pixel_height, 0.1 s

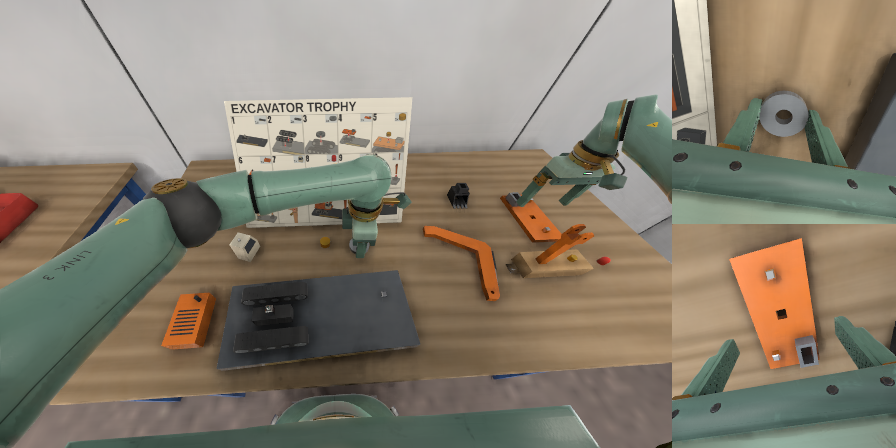R 540 413 412, -1 100 0, -100 -1 -5, 106. L 59 466 313, 0 100 0, -1 0 -100, 48. Base. Camera 479, 0 78 63, 100 0 0

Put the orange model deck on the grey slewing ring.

R541208045500500500500 L359243013500500500490 B500500500
